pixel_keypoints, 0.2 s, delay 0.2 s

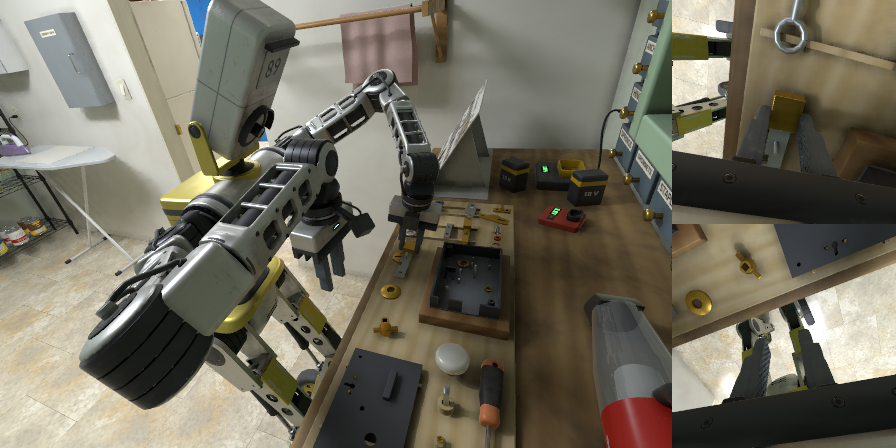R -6 89 588, 14 84 52, -51 51 -69, 30. L 180 53 842, 0 82 57, 92 22 -32, 27. Base. Camera 539, -14 -84 -52

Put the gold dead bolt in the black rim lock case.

R485487500503563500488590500 L580453470578520476570518464 B500500500
